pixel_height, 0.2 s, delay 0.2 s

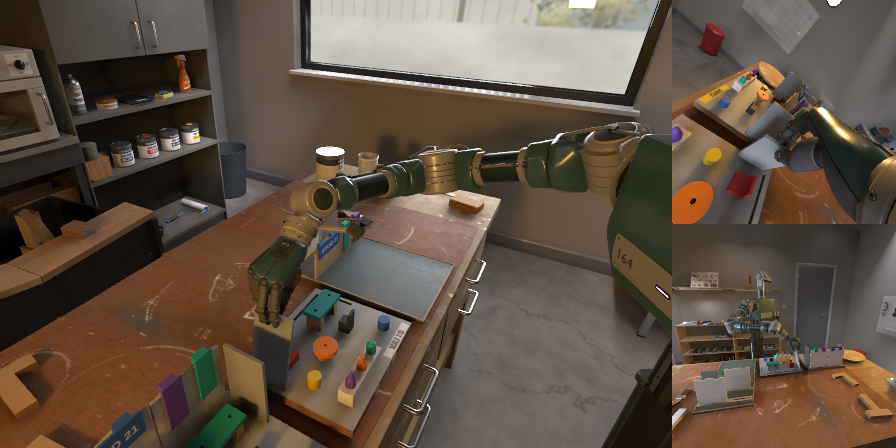R -95 493 546, -15 97 -19, -44 -24 -87, 1, tips 15 40 125, 23 56 125, 7 56 126, -10 38 59, -21 40 53. Base. Camera 656, 1 49 87, 100 -2 0

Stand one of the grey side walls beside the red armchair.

R264325161517500490499t501515494i499493498m499493497r500500500l500500500 B500500500
